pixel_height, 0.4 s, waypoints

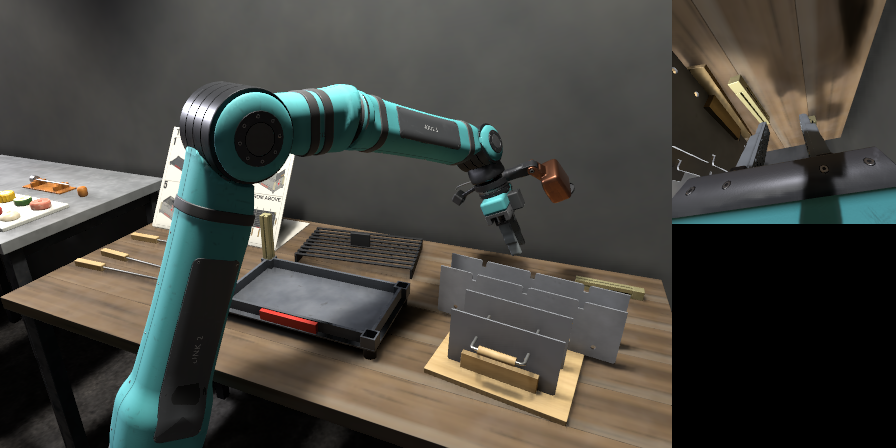R 375 446 910, 41 89 -22, 46 1 89, 42. Base. Camera 546, -1 39 92, 100 2 0

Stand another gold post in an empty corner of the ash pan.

R591260066485501469500
